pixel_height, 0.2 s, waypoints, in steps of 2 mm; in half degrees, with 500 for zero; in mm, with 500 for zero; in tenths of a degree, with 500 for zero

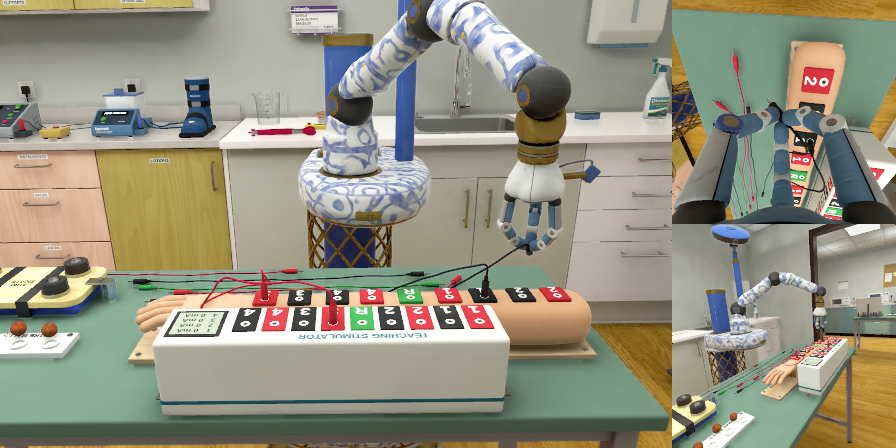R 317 331 805, 6 99 11, -45 13 -89, 5, tips 0 -15 146, 8 2 142, -9 2 143. Base. Camera 1297, -1 34 94, 100 2 0

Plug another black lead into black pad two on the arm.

R527238489486478506495t500502499i488497492m512499494 B500500500
